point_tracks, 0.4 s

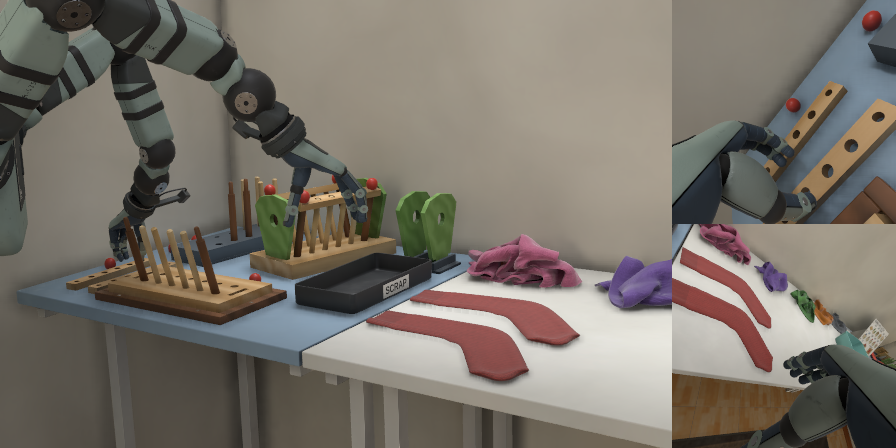R -18 -10 1360, 4 98 21, 96 -9 25, 81, tips 13 -10 103, 18 89 104, 3 90 105, -11 90 102. L -426 68 2033, 5 98 21, 80 9 -60, 39, tips 13 -14 105, 20 -65 105, 5 -65 105, -8 -33 55. Base. Camera 531, -4 -98 -21
0: (318.7, 130.3, 1.335)
1: (287.2, 219.3, 1.348)
2: (356.8, 212.7, 1.373)
3: (0.013, -0.010, 0.103)
4: (0.018, 0.089, 0.104)
5: (0.003, 0.090, 0.105)
6: (-0.011, 0.090, 0.102)
10: (125.4, 199.1, 2.007)
11: (140.3, 257.2, 2.015)
12: (121.3, 253.9, 2.051)
13: (0.013, -0.014, 0.105)
14: (0.020, -0.065, 0.105)
15: (0.005, -0.065, 0.105)
16: (-0.008, -0.033, 0.055)
base: (0.000, 0.000, 0.000)

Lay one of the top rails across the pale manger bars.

0: (318.7, 130.3, 1.335)
1: (287.1, 219.3, 1.347)
2: (356.8, 212.8, 1.373)
10: (126.6, 202.0, 2.008)
11: (141.2, 260.1, 2.016)
12: (122.1, 256.6, 2.052)
13: (0.013, -0.013, 0.105)
14: (0.020, -0.066, 0.105)
16: (-0.008, -0.033, 0.056)
